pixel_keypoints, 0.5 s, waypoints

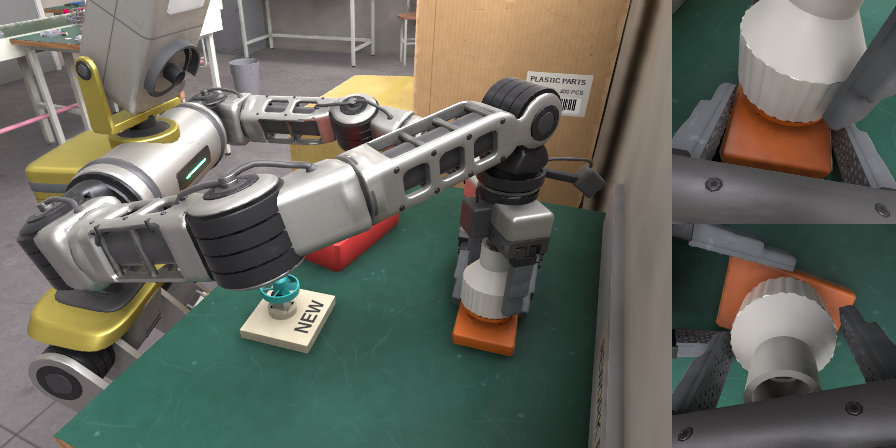R 190 69 598, 4 86 52, 20 50 -84, 81. L 199 99 638, -32 81 -50, -93 -16 33, 71. Base. Camera 1296, -4 -86 -51

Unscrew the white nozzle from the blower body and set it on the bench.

R668452501677558477629611527 L666500500622603497683622504
